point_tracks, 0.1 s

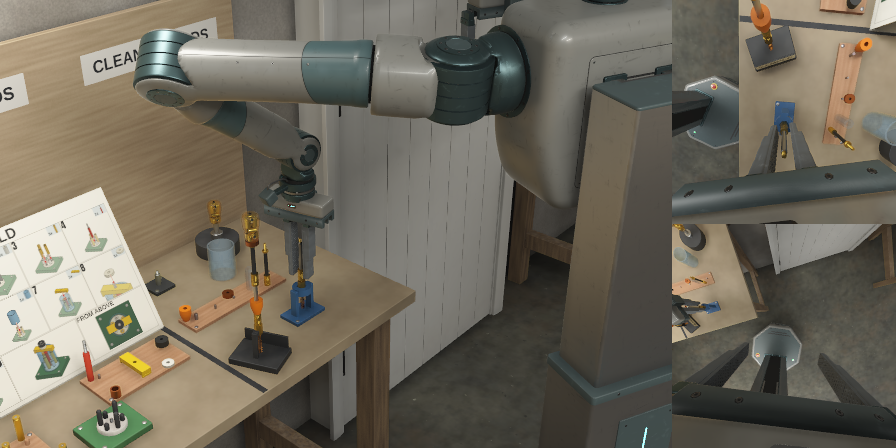R 309 -284 1688, 2 87 48, 92 -21 34, 128. L -68 89 1751, 1 88 48, -87 -22 43, 22. Base. Camera 1032, -2 -87 -48
0: (502.3, 10.6, 1.630)
1: (463.8, 79.3, 1.663)
2: (530.7, 67.5, 1.713)
10: (298.1, 214.6, 1.694)
11: (291.1, 265.8, 1.760)
12: (309.3, 271.0, 1.742)
base: (0.000, 0.000, 0.000)

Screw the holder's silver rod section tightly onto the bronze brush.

0: (502.3, 10.7, 1.630)
1: (463.8, 79.3, 1.663)
2: (530.7, 67.6, 1.713)
10: (297.6, 214.7, 1.693)
11: (290.5, 266.4, 1.759)
12: (310.0, 270.2, 1.745)
